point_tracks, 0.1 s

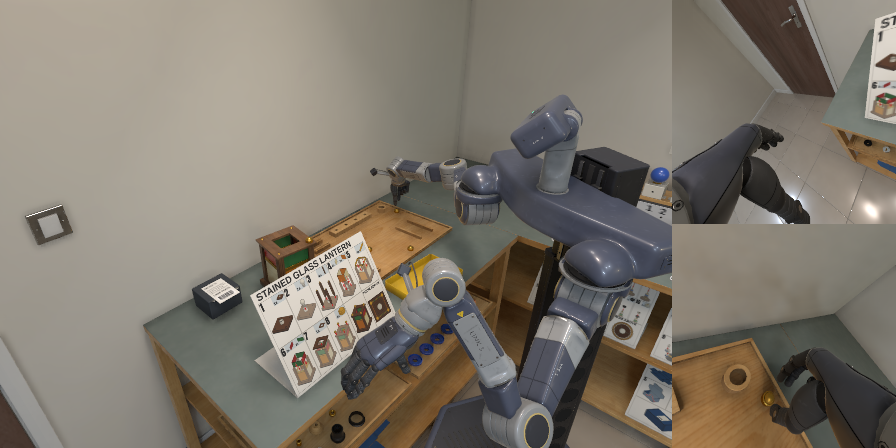R 270 -107 1965, 5 87 50, 25 -49 83, 32, tips 15 23 124, 23 70 125, 6 71 125, -10 40 66, -22 39 60. L 78 289 835, 5 87 49, 96 -17 20, 96, tips 15 12 123, 21 -106 124, 4 -106 125, -13 -107 122, -28 -104 102. Base. Camera 963, -4 -87 -49
0: (395.7, 174.6, 1.906)
1: (394.3, 201.8, 1.944)
2: (395.9, 196.7, 1.987)
3: (0.015, 0.023, 0.124)
4: (0.023, 0.070, 0.125)
5: (0.006, 0.071, 0.125)
6: (-0.010, 0.040, 0.066)
7: (-0.022, 0.039, 0.060)
10: (375.9, 327.4, 0.775)
11: (404.2, 367.4, 0.847)
12: (346.7, 381.9, 0.823)
13: (0.015, 0.012, 0.123)
14: (0.021, -0.106, 0.124)
15: (0.004, -0.106, 0.125)
16: (-0.013, -0.107, 0.122)
17: (-0.028, -0.104, 0.102)
base: (0.000, 0.000, 0.000)

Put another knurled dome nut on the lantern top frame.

0: (396.4, 175.2, 1.910)
1: (395.0, 202.4, 1.948)
2: (396.6, 197.2, 1.991)
7: (-0.021, 0.039, 0.060)
10: (375.6, 327.6, 0.775)
11: (404.0, 367.6, 0.847)
12: (346.6, 382.1, 0.823)
